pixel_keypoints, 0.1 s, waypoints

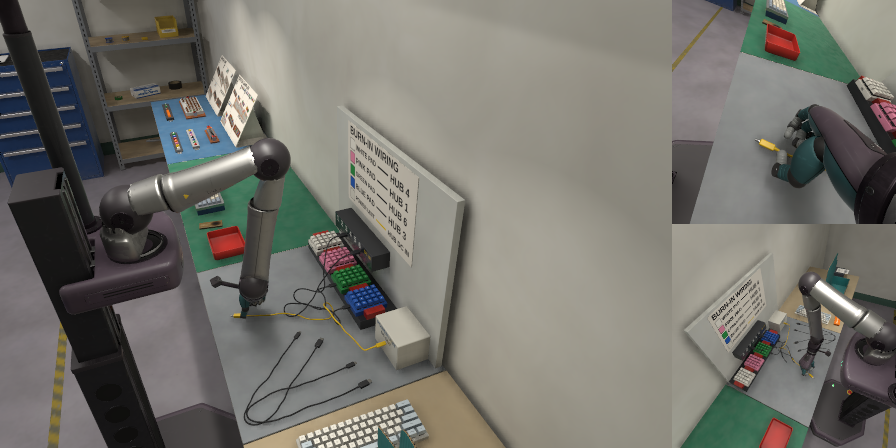R -278 264 1472, -23 82 53, 0 -54 84, 11, tips 17 29 106, 18 65 108, 6 43 74, -10 40 66, -21 39 60. Base. Camera 1838, -2 -84 -54

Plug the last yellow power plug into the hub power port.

R414585503407636500409622505t500500500i500499500m500500501r500500500l500500498 B499500500
